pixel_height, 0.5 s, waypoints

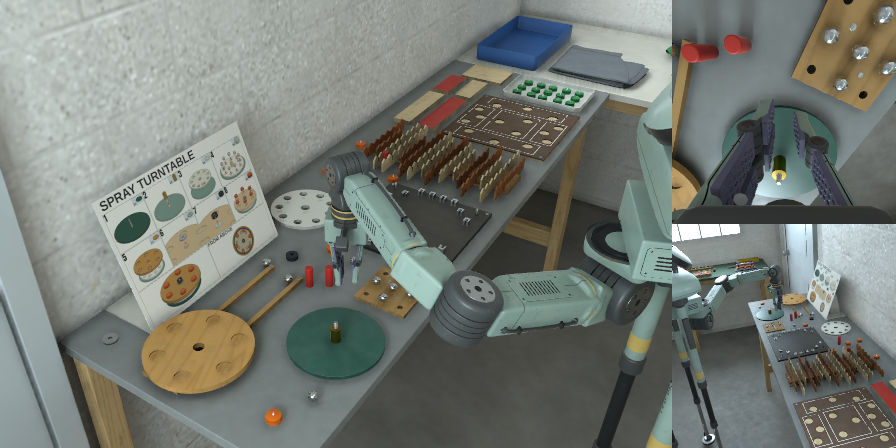R 16 899 1139, 0 100 0, 99 0 -16, 19. Base. Camera 992, 0 56 83, 100 1 0

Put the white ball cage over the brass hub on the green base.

R356243095500584500500
